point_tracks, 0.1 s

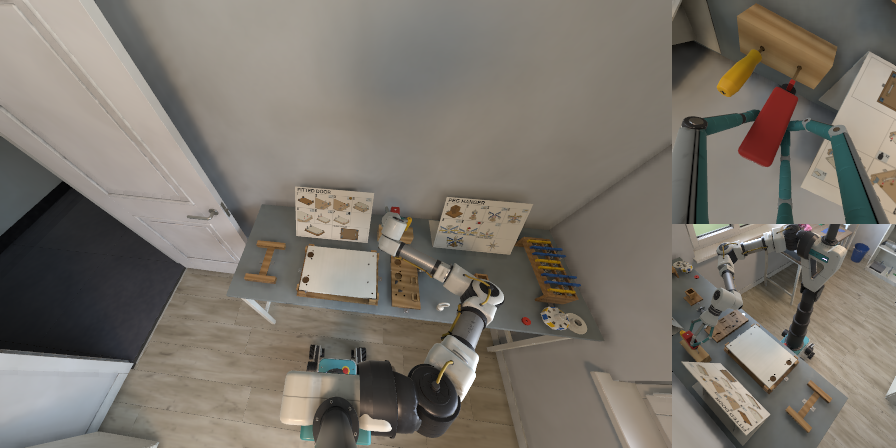R 275 -45 1157, 16 -20 97, -98 -17 13, 26, tips 0 -45 197, 6 4 198, -3 5 197. Base. Camera 1984, 0 -57 -82
0: (390.0, 218.5, 1.041)
1: (392.7, 215.1, 1.154)
2: (383.8, 213.6, 1.160)
3: (0.000, -0.045, 0.197)
4: (0.006, 0.004, 0.198)
5: (-0.003, 0.005, 0.197)
base: (0.000, 0.000, 0.000)

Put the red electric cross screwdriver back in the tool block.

0: (388.8, 222.0, 1.065)
1: (390.2, 218.1, 1.178)
2: (384.3, 217.1, 1.182)
3: (0.000, -0.013, 0.191)
4: (-0.001, -0.017, 0.190)
5: (-0.003, -0.016, 0.192)
